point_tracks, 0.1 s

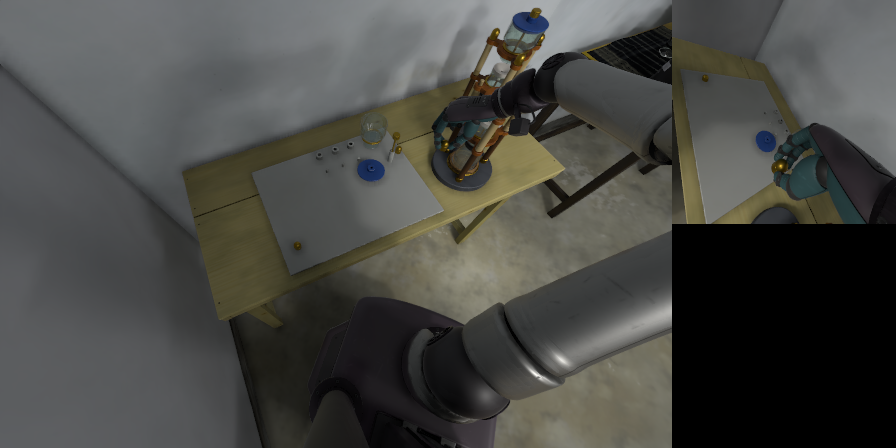R 267 -194 672, -4 44 90, -89 -43 17, 10, tips 14 36 124, 25 61 126, 4 59 124, -10 42 56, -22 42 51. Camera 749, 0 -45 -89
0: (469.0, 101.4, 0.564)
1: (451.4, 145.0, 0.669)
2: (439.7, 140.3, 0.674)
3: (0.014, 0.036, 0.124)
4: (0.025, 0.061, 0.126)
5: (0.004, 0.059, 0.124)
6: (-0.010, 0.042, 0.056)
7: (-0.022, 0.042, 0.051)

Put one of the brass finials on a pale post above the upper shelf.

0: (500.7, 78.0, 0.538)
1: (475.1, 126.5, 0.644)
2: (467.0, 122.8, 0.648)
3: (0.019, 0.065, 0.111)
4: (0.021, 0.042, 0.119)
5: (0.005, 0.046, 0.118)
6: (-0.011, 0.043, 0.056)
7: (-0.022, 0.042, 0.050)
